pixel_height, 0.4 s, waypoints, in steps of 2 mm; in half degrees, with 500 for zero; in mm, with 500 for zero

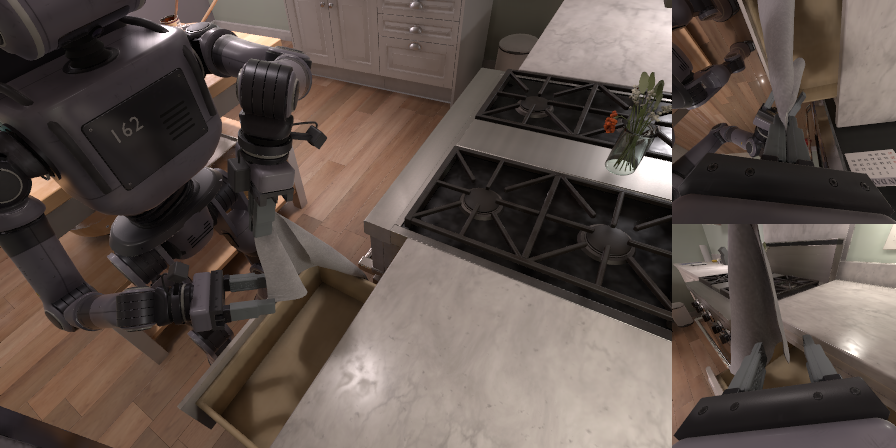R -195 553 344, 95 24 21, 25 -16 -95, 52. L -169 410 376, -29 94 -18, 52 -1 -86, 6. Camera 1537, -10 74 66, 99 13 0

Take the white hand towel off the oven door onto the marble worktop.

R277291490500500500500 L259225564499500501494
